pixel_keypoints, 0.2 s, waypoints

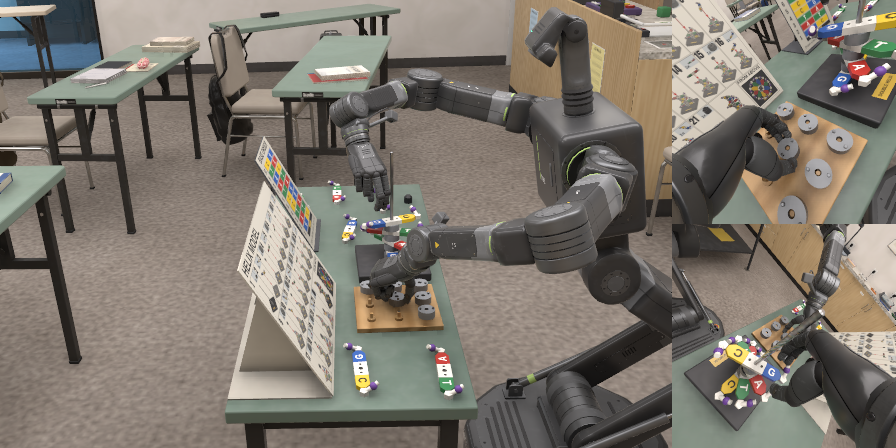R 93 -55 1689, 6 90 42, 35 38 -86, 38, tips 15 20 125, 24 73 125, 6 73 126, -10 41 62, -22 40 55. L 130 156 1562, 17 76 63, 88 17 -45, 31, tips 15 -23 125, 24 -68 126, 7 -69 126, -10 -41 66, -22 -39 60. Base. Camera 821, -3 -91 -41

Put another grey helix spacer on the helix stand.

R526382520524445521533459518t500500500i500500500m500500499r500500502l501499503 L552545500566608502551603498t501496499i500502500m500502500r500500500l500500500 B500500500
